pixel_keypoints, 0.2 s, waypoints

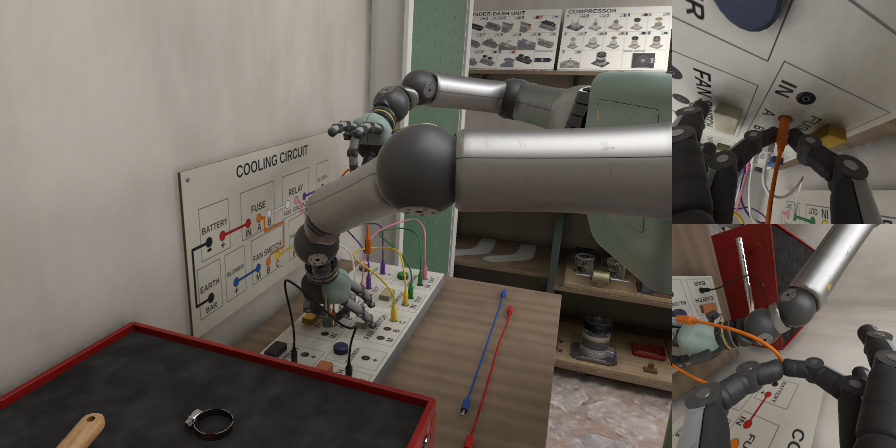R 30 -100 969, -37 64 -67, -17 -76 -63, 0, tips 0 -9 129, 23 77 145, 0 5 132, -23 78 145. L -7 181 1076, 11 64 76, -99 7 9, 4, tips 0 11 144, 23 -78 145, 0 -11 146, -23 -78 145. Base. Camera 544, 1 -96 -29

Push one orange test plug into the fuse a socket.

R537364500516425501515407498t500508494i500501500m500485489r500500500 L487583499491635498499634499t500501500i500500500m500500500r500500500 B500500500
